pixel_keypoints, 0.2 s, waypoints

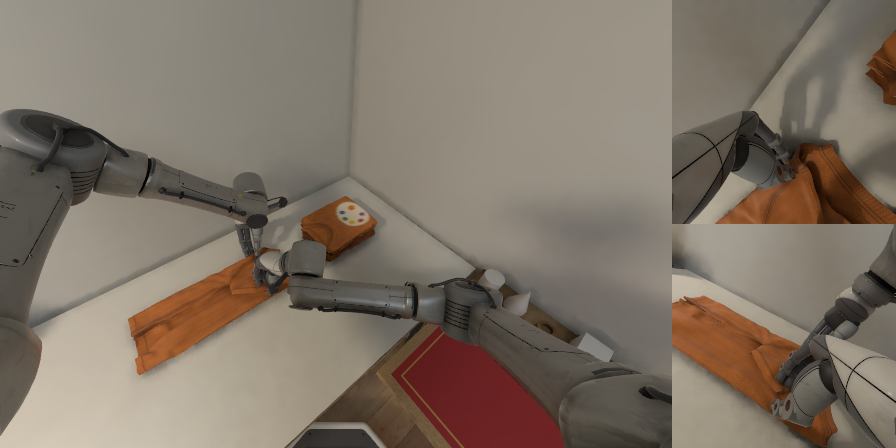R -197 175 726, -23 75 61, -70 -57 43, 25, tips 15 30 134, 25 71 135, 7 71 135, -11 71 131. L -250 87 805, 6 96 28, 54 21 -82, 0, tips 17 -42 135, 25 -58 136, 6 -57 136, -11 -51 132. Base. Head 0 46. Camera 672, 0 -69 -72

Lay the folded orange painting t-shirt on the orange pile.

R433549504435602501424583506t500500500i500500500m500500500r500500500 L414485500t502482493i498512496m500506497r500500500 B500500500
